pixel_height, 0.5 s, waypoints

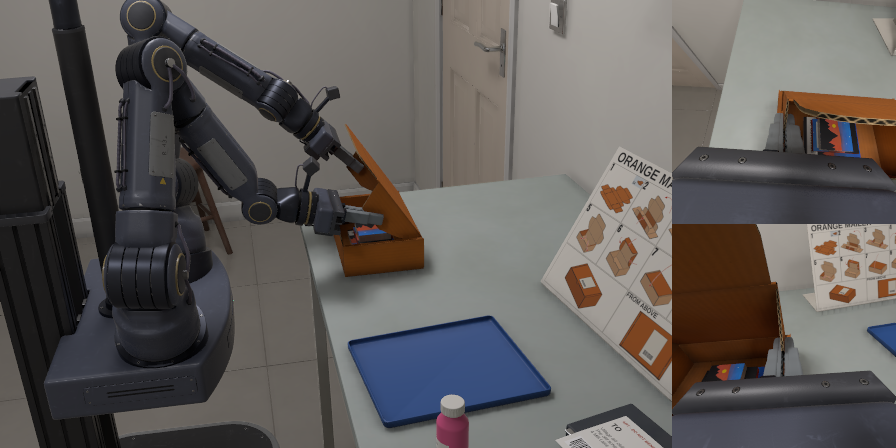R 41 618 1371, 96 26 12, 12 0 -99, 2. L 10 594 1596, 70 71 8, 11 0 -99, 2. Base. Camera 733, -2 42 91, 100 6 0

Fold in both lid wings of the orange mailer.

R375217114500501500498 L355165139500500500554 B500500500
